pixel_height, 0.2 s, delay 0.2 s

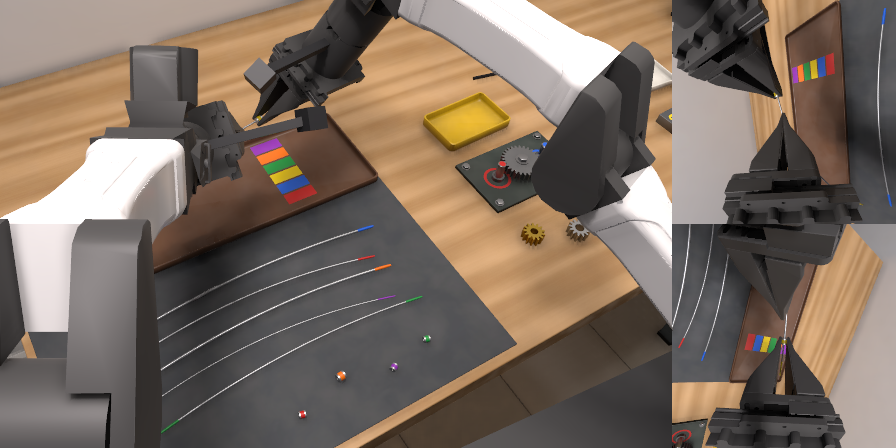R -57 537 587, -45 88 12, -62 -41 66, 7. L -82 534 554, 1 66 75, 34 70 -62, 0. Camera 713, 4 78 62, 100 -5 0

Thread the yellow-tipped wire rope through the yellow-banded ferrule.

R273126130495507496493 L246139137495508499500
